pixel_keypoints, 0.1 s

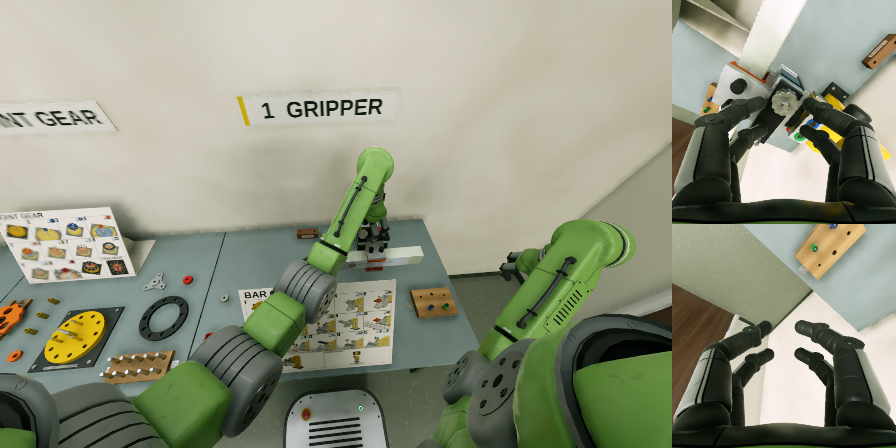R 489 142 600, 24 43 87, -71 -53 46, 24, tips 19 -20 147, 18 20 147, -18 20 147, -18 -20 146. L 100 19 713, 5 60 80, -60 -62 50, 40, tips 19 28 146, 18 -28 146, -18 -28 146, -18 28 146. Base. Camera 1611, 0 -66 -76

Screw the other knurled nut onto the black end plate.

R707560500693588497671569503t500500500i500501500m500499500r500501500 L533468495523496499538517493i500500500m500500500r500500500 B500500500
